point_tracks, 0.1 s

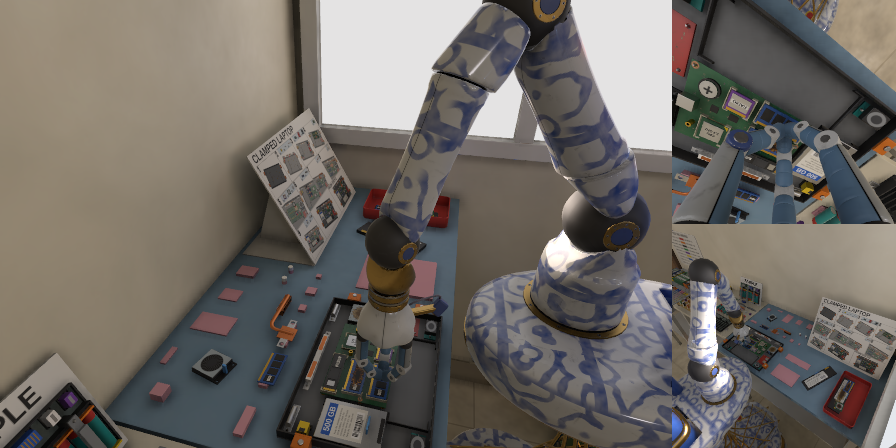R 77 242 706, 0 87 49, -23 48 -85, 0, tips 0 -5 146, 5 3 146, -5 3 146. Base. Camera 1401, 0 -87 -50
0: (385.9, 314.2, 0.647)
1: (382.7, 365.3, 0.714)
2: (381.0, 374.6, 0.697)
3: (0.000, -0.005, 0.146)
4: (0.005, 0.003, 0.146)
5: (-0.005, 0.003, 0.146)
base: (0.000, 0.000, 0.000)

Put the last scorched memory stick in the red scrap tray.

0: (385.4, 313.0, 0.646)
1: (384.0, 354.0, 0.733)
2: (378.5, 384.9, 0.677)
3: (0.000, 0.024, 0.125)
4: (-0.031, -0.018, 0.110)
5: (0.030, -0.017, 0.112)
